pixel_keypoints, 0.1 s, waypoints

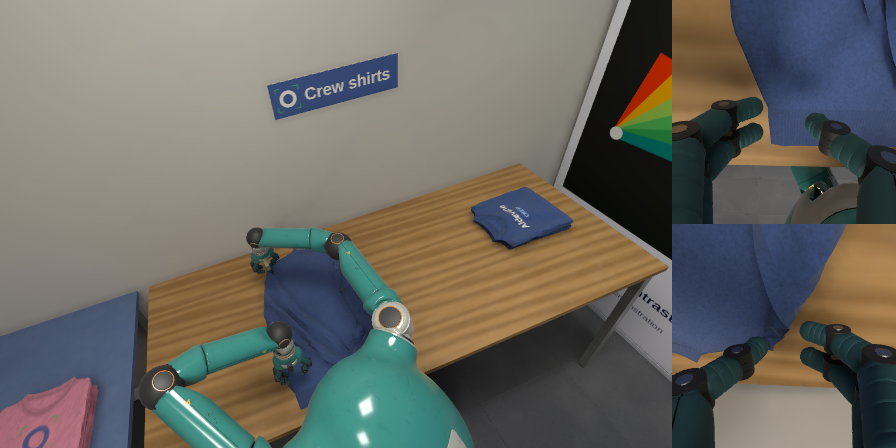R -283 173 1505, -1 53 85, -88 40 -26, 25, tips 0 -21 145, 12 20 147, -12 21 147. L -129 471 1155, 11 73 67, 94 -29 17, 33, tips 0 26 145, 12 -24 147, -12 -24 147. Base. Camera 1185, -11 -73 -67

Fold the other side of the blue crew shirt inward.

R427548517435566514427571516t500499500i500500500m500500500 L454701521467724518454731520t500500500i500500500m500500500 B500500500
